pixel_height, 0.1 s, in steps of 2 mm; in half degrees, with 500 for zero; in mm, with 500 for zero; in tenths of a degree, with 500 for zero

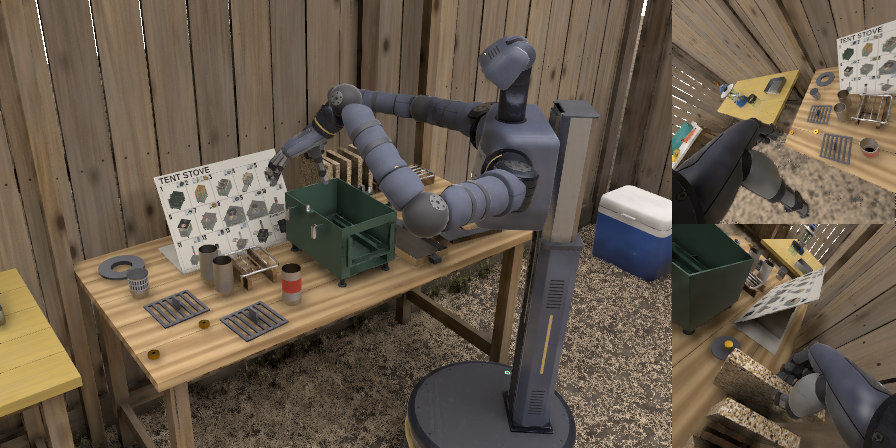R -67 928 2298, 0 100 0, -81 0 -59, 14, tips 15 32 124, 21 62 125, 4 62 125, -12 61 122, -28 60 109. L -80 662 1504, 0 100 0, 100 0 -7, 96, tips 15 12 123, 21 -106 124, 4 -106 125, -13 -107 122, -28 -104 102. Base. Camera 1836, 0 46 89, 100 -1 0

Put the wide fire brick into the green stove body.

R311146476500507500486t502521492i500488496m501494497r501495498l500500500 L300178587500500500500 B500500500
